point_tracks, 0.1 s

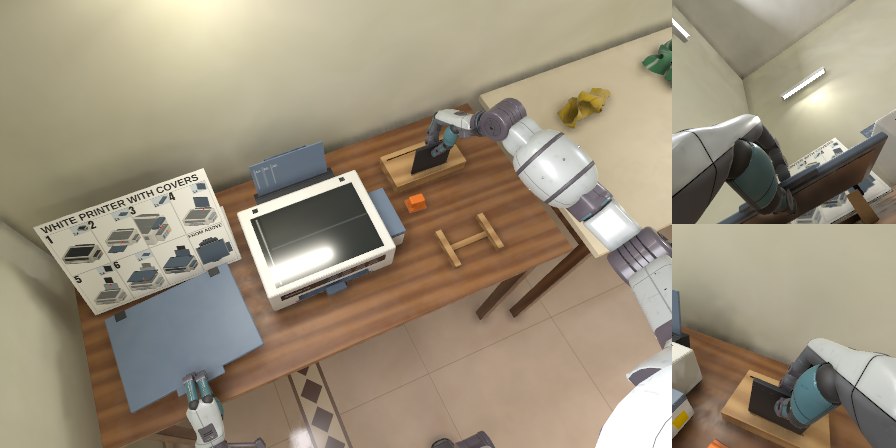R 282 -219 1352, -26 56 79, -39 -81 44, 0, tips 22 47 153, 30 66 154, 5 66 154. L -332 353 1126, -38 -71 59, 10 61 79, 6, tips 15 -20 156, 30 -46 130, 7 -47 129. Base. Camera 1251, -1 -46 -89
0: (452.1, 116.4, 1.257)
1: (434.6, 149.6, 1.347)
2: (431.2, 144.5, 1.356)
3: (0.022, 0.047, 0.153)
4: (0.030, 0.066, 0.154)
5: (0.005, 0.066, 0.154)
10: (207.8, 417.8, 1.055)
11: (198.7, 372.1, 1.137)
12: (195.1, 368.1, 1.116)
13: (0.015, -0.020, 0.156)
14: (0.030, -0.046, 0.130)
15: (0.007, -0.047, 0.129)
base: (0.000, 0.000, 0.000)

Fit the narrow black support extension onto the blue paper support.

0: (449.1, 103.3, 1.212)
1: (431.5, 138.9, 1.302)
2: (428.0, 133.8, 1.311)
3: (0.022, 0.061, 0.149)
4: (0.029, 0.058, 0.152)
5: (0.006, 0.061, 0.152)
10: (202.5, 413.6, 1.026)
11: (192.5, 365.8, 1.102)
12: (189.7, 362.8, 1.086)
13: (0.013, -0.058, 0.148)
14: (0.030, -0.037, 0.122)
15: (0.008, -0.038, 0.122)
